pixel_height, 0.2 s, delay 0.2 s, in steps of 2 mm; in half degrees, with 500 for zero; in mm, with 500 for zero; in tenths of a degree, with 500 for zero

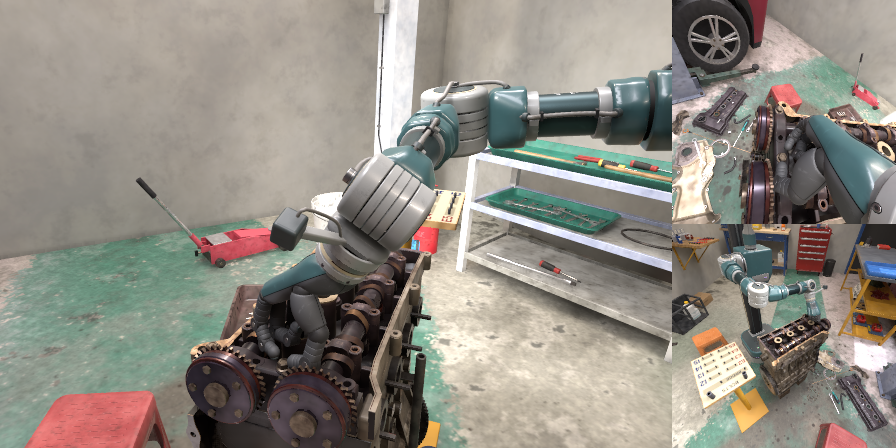R -54 341 424, -9 96 -27, -71 13 69, 9, tips 17 30 106, 18 65 108, 6 43 74, -10 40 66, -22 39 60. Base. Camera 1102, 0 37 93, 100 -1 0

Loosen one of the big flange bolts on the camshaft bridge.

R284366380500500500493t500505500i501495500m500500500r500500500l500500500
